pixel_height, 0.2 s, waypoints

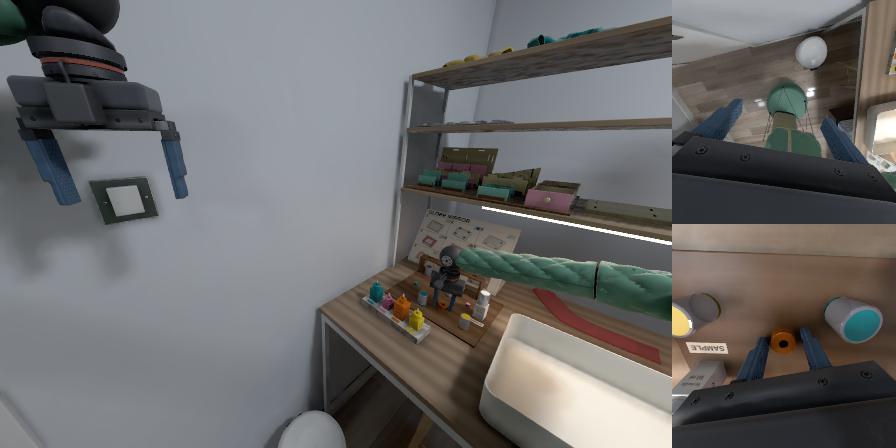R 417 603 706, 0 100 0, -82 0 58, 46. L -270 63 285, 0 100 0, 96 0 27, 110. Base. Camera 626, 0 35 94, 100 0 0

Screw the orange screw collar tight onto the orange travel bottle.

R442304022500500500476 L126190563500500500500 B500500500
